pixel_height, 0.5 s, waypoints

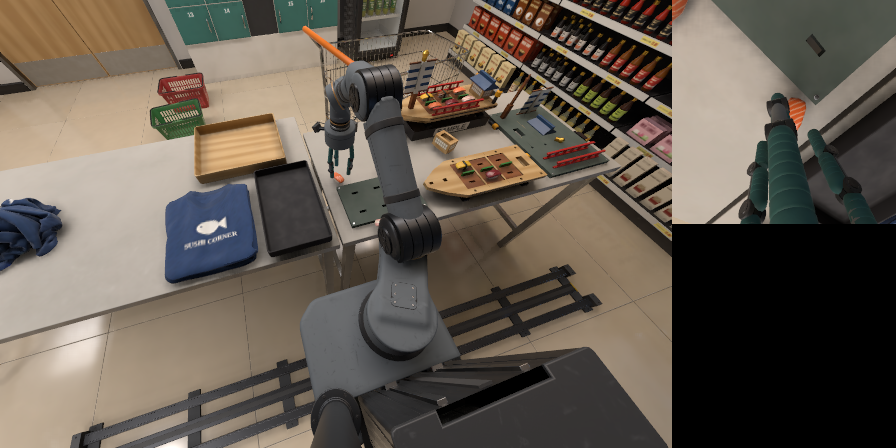R 12 681 671, 0 100 1, 26 1 -97, 60. Base. Camera 728, 0 85 53, 100 0 0

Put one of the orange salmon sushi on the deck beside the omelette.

R338175018500503500500
